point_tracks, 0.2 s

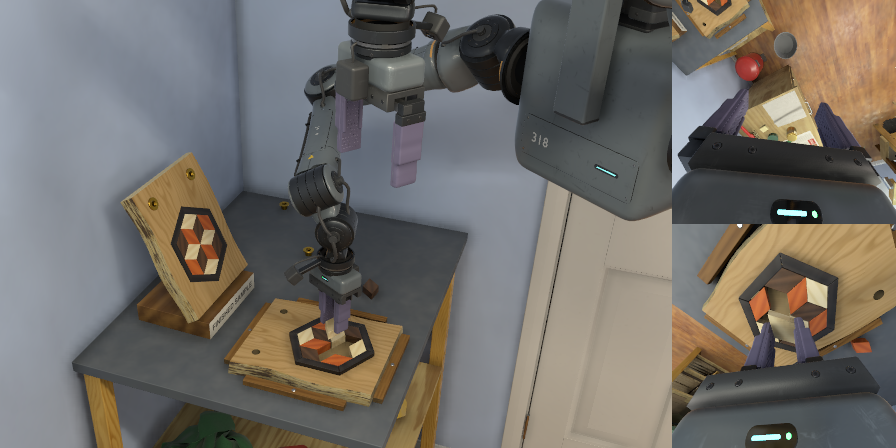R -3 185 1471, -2 87 50, -65 -39 65, 30. L 44 -76 864, -2 87 50, 55 43 -72, 94. Base. Camera 1839, 2 -86 -50
0: (334.5, 267.0, 1.411)
1: (341.7, 325.8, 1.455)
2: (324.9, 313.4, 1.487)
10: (379.6, 51.0, 0.804)
11: (405.3, 174.9, 0.823)
12: (346.0, 137.7, 0.905)
base: (0.000, 0.000, 0.000)

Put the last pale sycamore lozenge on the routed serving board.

0: (335.4, 268.5, 1.408)
1: (340.9, 326.0, 1.456)
2: (327.6, 316.4, 1.481)
10: (379.7, 51.3, 0.804)
11: (405.3, 175.2, 0.823)
12: (346.0, 137.9, 0.905)
